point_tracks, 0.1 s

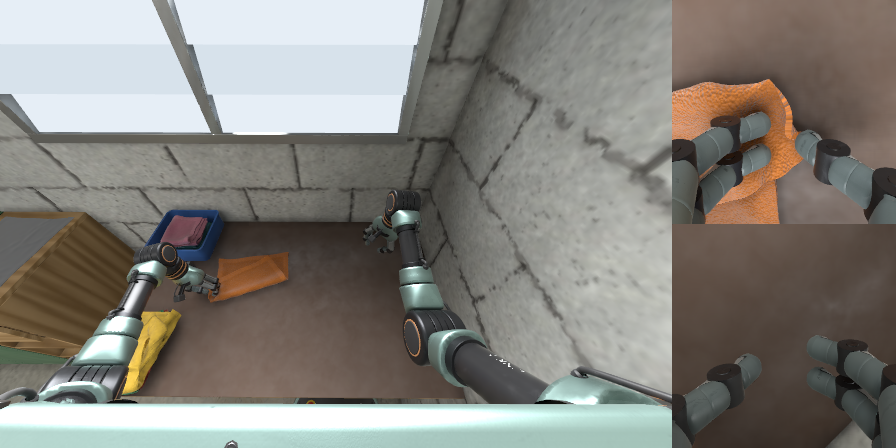R 138 74 787, -17 55 82, -69 -66 30, 29, tips 0 -24 146, 12 23 147, -12 23 147. L -442 233 783, 17 62 77, -98 16 9, 15, tips 0 16 144, 12 -17 146, -12 -16 146. Base. Head 0 50. Camera 769, 0 -64 -77
0: (386.5, 225.5, 0.689)
1: (379.4, 248.8, 0.779)
2: (369.0, 239.2, 0.794)
3: (0.000, -0.024, 0.146)
4: (0.012, 0.023, 0.147)
5: (-0.012, 0.023, 0.147)
10: (184.9, 274.5, 0.691)
11: (203.9, 290.4, 0.784)
12: (213.3, 289.0, 0.781)
13: (0.000, 0.016, 0.144)
14: (0.012, -0.017, 0.146)
15: (-0.012, -0.016, 0.146)
base: (0.000, 0.000, 0.000)
head: (0.001, 0.874)

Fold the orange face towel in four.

0: (386.2, 225.3, 0.690)
1: (379.3, 248.7, 0.780)
2: (368.8, 239.0, 0.795)
5: (-0.012, 0.023, 0.146)
10: (186.3, 275.2, 0.694)
11: (207.5, 290.7, 0.787)
12: (212.9, 289.8, 0.785)
13: (0.000, 0.004, 0.140)
14: (0.012, -0.007, 0.143)
15: (-0.012, -0.006, 0.143)
base: (0.000, 0.000, -0.001)
head: (0.001, 0.872)
